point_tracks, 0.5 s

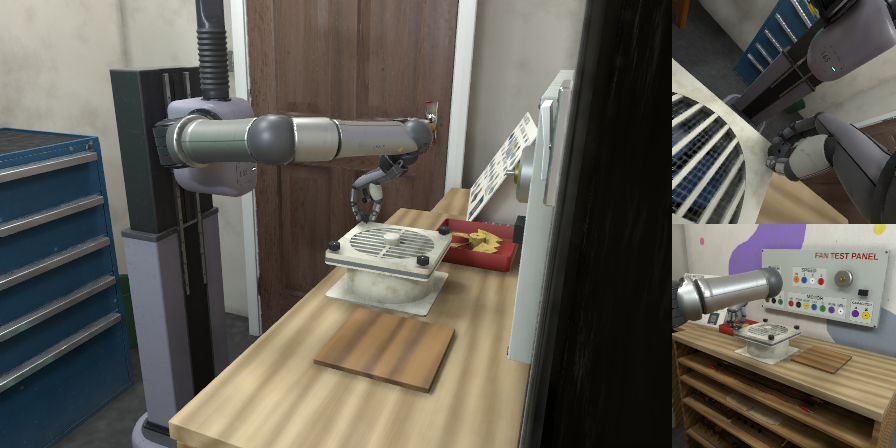R 66 -17 1124, 0 94 33, -86 -17 48, 15, tips 13 26 104, 20 53 106, 6 53 105, -8 37 47. Base. Camera 463, 0 -94 -33
0: (366.6, 160.3, 1.085)
1: (372.5, 216.3, 1.116)
2: (358.3, 213.7, 1.133)
3: (0.013, 0.026, 0.104)
4: (0.020, 0.053, 0.106)
5: (0.006, 0.053, 0.105)
6: (-0.008, 0.037, 0.047)
base: (0.000, 0.000, 0.000)

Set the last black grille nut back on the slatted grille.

0: (366.6, 161.6, 1.085)
1: (366.6, 217.6, 1.116)
2: (363.9, 214.7, 1.134)
3: (0.014, 0.040, 0.099)
4: (0.019, 0.047, 0.104)
5: (0.005, 0.046, 0.103)
